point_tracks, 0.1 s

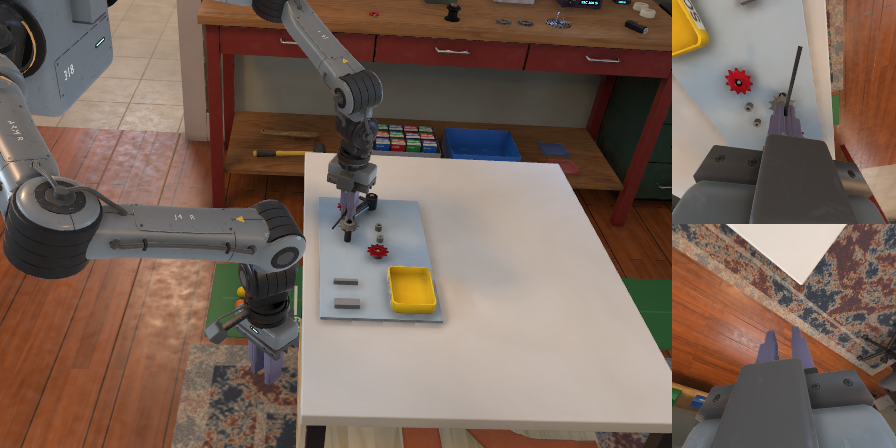R -114 237 1140, -7 80 59, 73 44 -52, 22. L 27 -29 1545, -7 81 59, -90 -30 30, 3. Base. Camera 984, 7 -81 -59
0: (265.7, 314.7, 1.070)
1: (256.1, 361.2, 1.151)
2: (273.9, 375.4, 1.130)
10: (352.1, 163.2, 1.475)
11: (342.6, 208.1, 1.549)
12: (352.2, 211.2, 1.542)
base: (0.000, 0.000, 0.000)

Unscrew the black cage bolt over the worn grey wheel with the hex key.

0: (265.8, 314.9, 1.070)
1: (256.2, 361.4, 1.151)
2: (274.0, 375.6, 1.130)
10: (350.4, 162.0, 1.476)
11: (343.2, 206.2, 1.553)
12: (348.5, 210.8, 1.540)
